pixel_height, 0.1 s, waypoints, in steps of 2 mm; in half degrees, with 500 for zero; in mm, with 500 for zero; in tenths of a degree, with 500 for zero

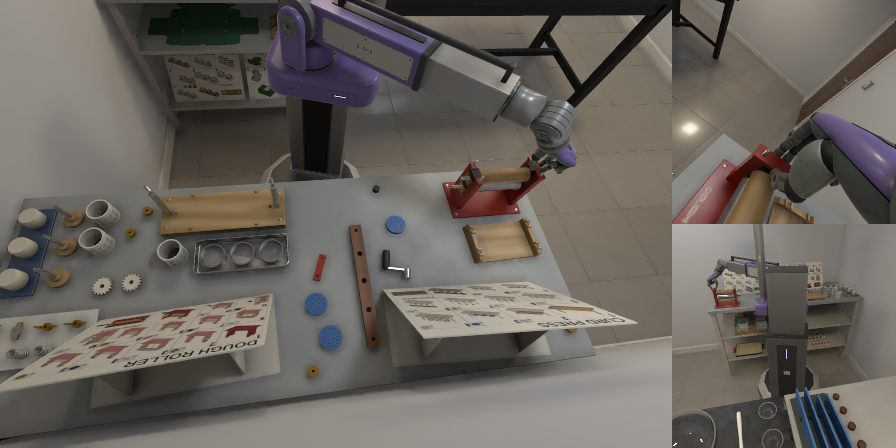R 613 679 523, 2 100 1, 99 -2 11, 15, tips 15 31 121, 23 61 122, 6 62 123, -7 29 64, -17 31 57. Base. Camera 1705, 6 90 43, 100 -7 0

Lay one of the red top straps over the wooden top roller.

R538165513500501501499i500501500m500501500r500500501l500500501 B500500500
